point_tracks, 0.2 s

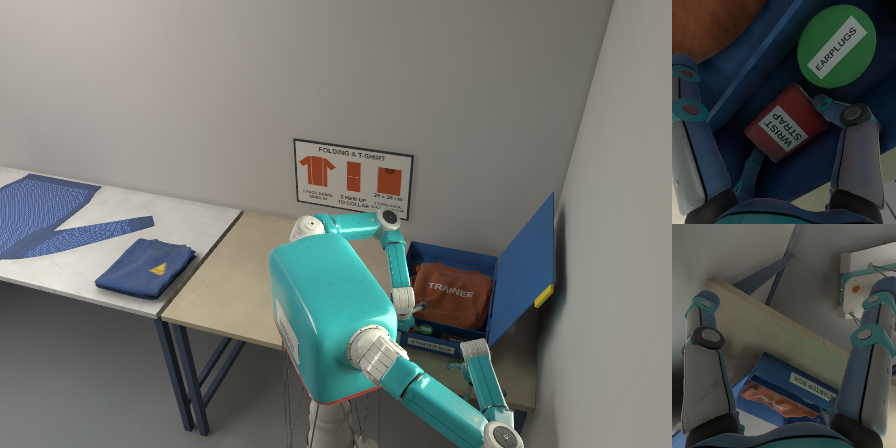R 423 473 1631, 22 59 78, -82 -32 48, 126, tips 0 -84 117, 97 0 108, 0 91 112, -97 0 108. L 232 386 1920, 7 68 73, 95 18 -26, 75, tips 0 48 124, 96 0 108, 0 -40 127, -96 0 108. Base. Camera 1456, -1 -82 -58
0: (475.0, 365.2, 1.538)
1: (499.3, 392.0, 1.596)
2: (453.5, 369.6, 1.666)
3: (0.000, -0.084, 0.117)
4: (0.097, 0.000, 0.108)
5: (0.000, 0.091, 0.112)
6: (-0.097, 0.000, 0.108)
10: (401.3, 313.1, 1.833)
11: (413.9, 335.5, 1.907)
12: (387.6, 329.1, 1.932)
13: (0.000, 0.048, 0.124)
14: (0.096, 0.000, 0.108)
15: (0.000, -0.040, 0.127)
16: (-0.096, 0.000, 0.108)
base: (0.000, 0.000, 0.000)

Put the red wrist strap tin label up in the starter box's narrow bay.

0: (475.1, 365.2, 1.538)
1: (499.4, 392.1, 1.596)
2: (453.5, 369.6, 1.666)
4: (0.099, 0.000, 0.107)
6: (-0.099, 0.000, 0.107)
10: (401.3, 313.1, 1.833)
11: (415.2, 335.8, 1.907)
12: (386.5, 328.9, 1.934)
13: (0.000, 0.057, 0.123)
14: (0.098, 0.000, 0.107)
15: (0.000, -0.048, 0.126)
